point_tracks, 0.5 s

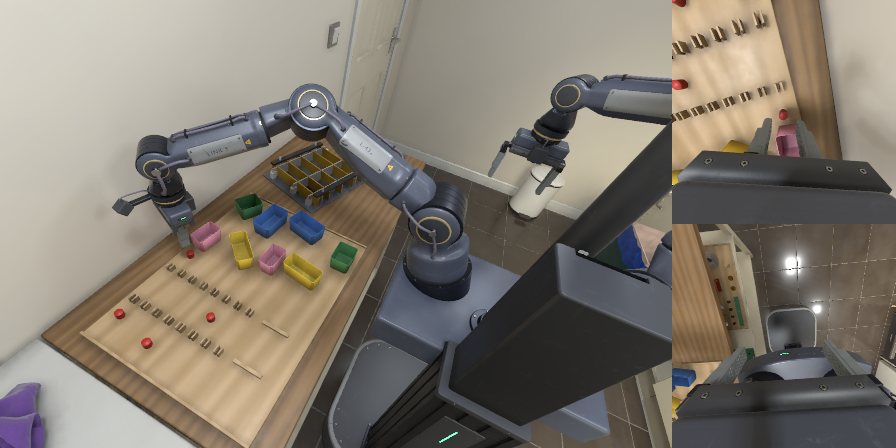R 458 -111 797, -15 70 70, 89 40 -21, 110. L -375 30 754, -15 70 70, -67 -59 45, 34. Base. Camera 695, 15 -70 -70
0: (543.3, 137.4, 0.714)
1: (489.1, 170.2, 0.811)
2: (540.9, 188.9, 0.783)
10: (168.4, 197.8, 0.670)
11: (174.7, 228.6, 0.767)
12: (184.6, 242.3, 0.742)
base: (0.000, 0.000, 0.000)

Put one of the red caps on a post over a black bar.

0: (543.3, 137.4, 0.714)
1: (489.2, 170.1, 0.811)
2: (540.8, 188.9, 0.784)
10: (178.7, 216.4, 0.719)
11: (183.4, 243.2, 0.815)
12: (192.9, 256.6, 0.790)
